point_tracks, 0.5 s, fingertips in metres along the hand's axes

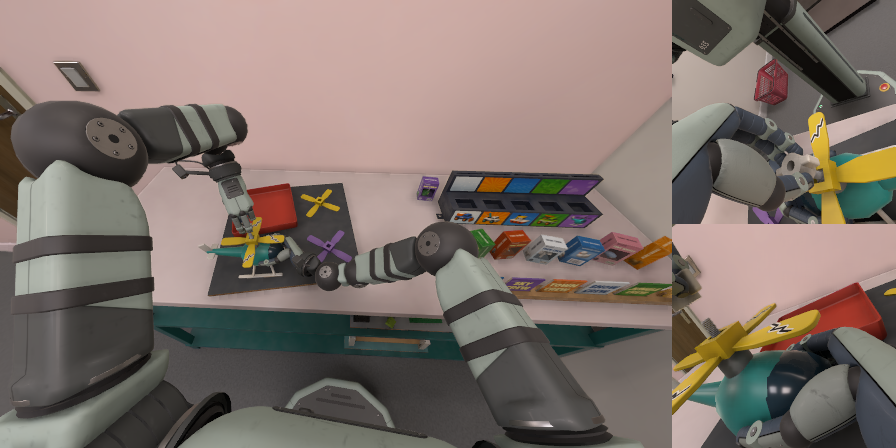R -197 74 619, -98 16 10, -6 -76 65, 66, tips 13 0 104, 17 77 105, 3 80 106, -10 76 103. L -221 4 537, 0 65 76, -52 -65 56, 13, tips 13 -25 104, 20 -51 105, 5 -50 105, -9 -36 47. Base. Head 8 49. Camera 591, 0 -65 -76
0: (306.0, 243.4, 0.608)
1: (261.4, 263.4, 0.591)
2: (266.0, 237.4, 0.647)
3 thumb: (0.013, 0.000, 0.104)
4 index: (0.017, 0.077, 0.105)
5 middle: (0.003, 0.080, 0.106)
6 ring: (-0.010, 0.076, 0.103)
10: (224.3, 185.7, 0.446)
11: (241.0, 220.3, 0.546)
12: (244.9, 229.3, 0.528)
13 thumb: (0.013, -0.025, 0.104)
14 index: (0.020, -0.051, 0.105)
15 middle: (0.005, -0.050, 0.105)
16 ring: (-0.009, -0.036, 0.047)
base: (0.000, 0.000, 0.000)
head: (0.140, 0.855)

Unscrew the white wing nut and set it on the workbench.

0: (306.0, 243.3, 0.608)
1: (261.9, 261.0, 0.596)
2: (265.7, 239.4, 0.642)
3 thumb: (0.015, 0.031, 0.101)
4 index: (0.016, 0.060, 0.105)
5 middle: (0.003, 0.071, 0.105)
6 ring: (-0.009, 0.072, 0.103)
10: (180.1, 174.3, 0.454)
11: (206.4, 211.4, 0.552)
12: (205.0, 217.4, 0.539)
13 thumb: (0.013, -0.046, 0.096)
14 index: (0.018, -0.040, 0.101)
15 middle: (0.005, -0.041, 0.101)
